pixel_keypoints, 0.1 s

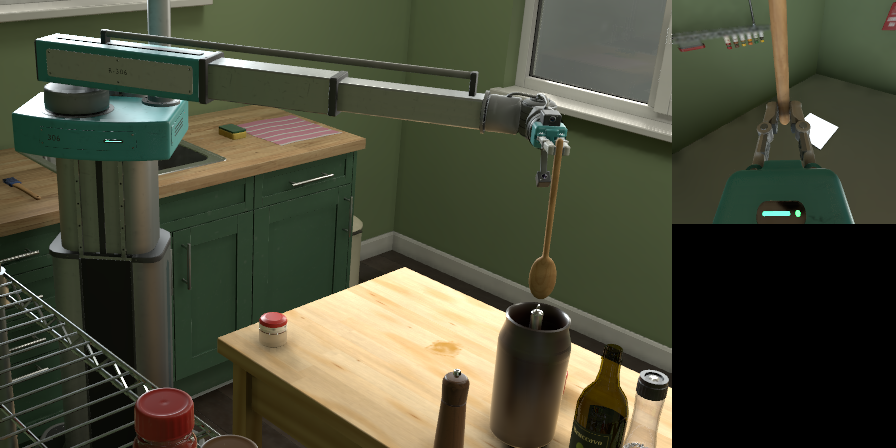R 383 -129 1577, -3 38 -93, 100 5 -1, 11. Camera 1004, 5 -93 -37

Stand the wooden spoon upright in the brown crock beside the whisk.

R705367503712397503723397503
